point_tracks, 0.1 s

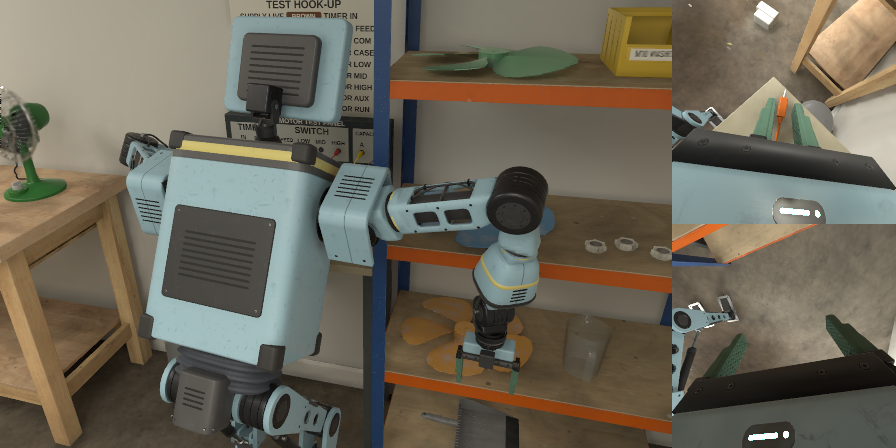R 353 374 1257, 3 90 43, 93 13 -35, 110. L -433 25 1710, -62 77 15, -31 -42 86, 24. Base. Camera 1611, -3 -90 -44
0: (488.8, 340.3, 1.205)
1: (456.5, 374.8, 1.280)
2: (512.9, 387.7, 1.235)
10: (222.2, 201.9, 1.691)
11: (199.8, 228.0, 1.728)
12: (201.0, 233.8, 1.691)
base: (0.000, 0.000, 0.000)

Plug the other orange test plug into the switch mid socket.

0: (488.8, 340.4, 1.205)
1: (456.5, 374.9, 1.280)
2: (512.9, 387.7, 1.235)
10: (222.2, 205.2, 1.695)
11: (199.9, 231.1, 1.732)
12: (201.1, 237.0, 1.695)
